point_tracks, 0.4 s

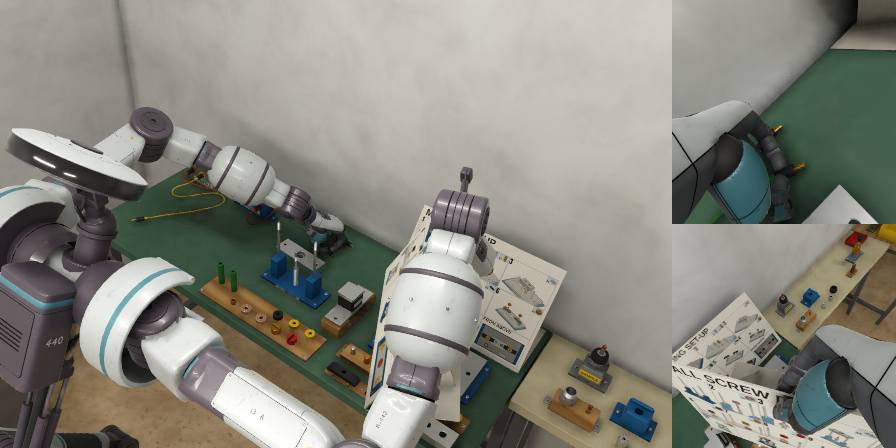R 223 73 1300, -40 21 89, 83 50 25, 0, tips 21 49 153, 30 65 153, 5 67 154. L -25 89 2027, -5 77 63, -83 32 -45, 0, tips 23 -44 132, 28 -70 134, 9 -55 80. Base. Camera 2150, 6 -77 -63
0: (480.5, 248.9, 1.192)
1: (441.2, 256.7, 1.297)
2: (448.9, 261.5, 1.302)
3: (0.021, 0.049, 0.153)
4: (0.030, 0.065, 0.153)
5: (0.005, 0.067, 0.154)
10: (328.8, 221.7, 1.952)
11: (324.6, 252.2, 2.023)
12: (329.9, 250.0, 2.032)
13: (0.023, -0.044, 0.132)
14: (0.028, -0.070, 0.134)
15: (0.009, -0.055, 0.080)
base: (0.000, 0.000, 0.000)

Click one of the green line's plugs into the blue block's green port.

0: (480.8, 248.7, 1.192)
1: (441.2, 256.4, 1.297)
2: (449.0, 261.2, 1.302)
3: (0.028, 0.091, 0.130)
4: (0.029, 0.038, 0.138)
5: (0.007, 0.053, 0.147)
10: (326.9, 215.7, 1.937)
11: (322.6, 246.6, 2.008)
12: (328.0, 244.5, 2.017)
13: (0.028, -0.064, 0.121)
14: (0.031, -0.050, 0.122)
15: (0.009, -0.055, 0.079)
